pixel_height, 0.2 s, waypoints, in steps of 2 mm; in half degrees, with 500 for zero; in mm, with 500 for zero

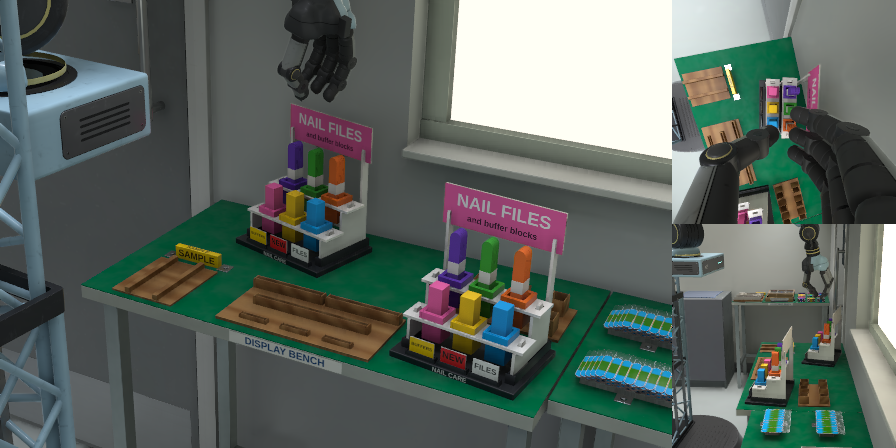R -31 505 1712, -10 96 25, 69 -11 72, 12, tips 0 -19 175, 30 17 178, 0 17 178, -30 17 178. Camera 1605, 1 41 91, 100 -2 0

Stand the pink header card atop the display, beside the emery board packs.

R307090545499500501501t500500500i500500500m500500500r500500500
